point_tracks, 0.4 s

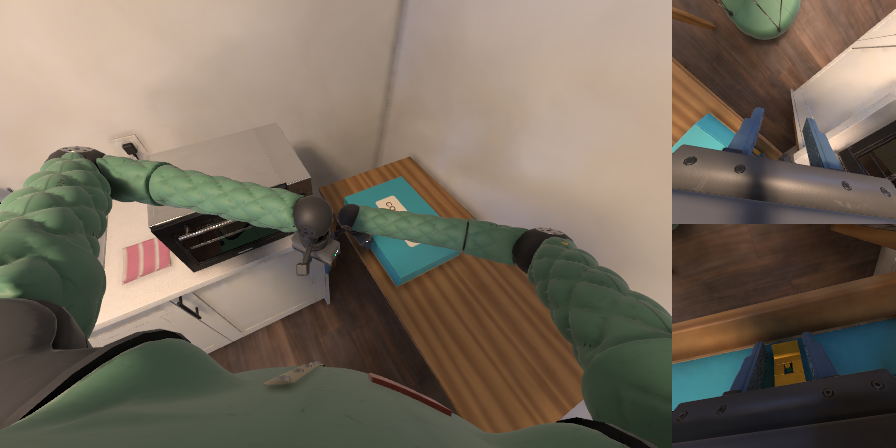R 113 70 992, 31 44 84, -45 -72 54, 46. L -48 110 678, 0 60 80, -89 -37 28, 50. Base. Camera 872, 0 -60 -80
0: (356.3, 227.6, 0.891)
1: (367.5, 246.6, 0.975)
2: (359.2, 234.3, 1.010)
10: (314.2, 239.3, 0.582)
11: (306.4, 258.0, 0.688)
12: (328.5, 268.7, 0.668)
base: (0.000, 0.000, 0.000)

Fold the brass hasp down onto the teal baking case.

0: (353.4, 218.6, 0.814)
1: (366.9, 241.8, 0.894)
2: (355.8, 225.5, 0.937)
10: (314.2, 239.3, 0.582)
11: (306.3, 258.0, 0.688)
12: (328.4, 268.7, 0.668)
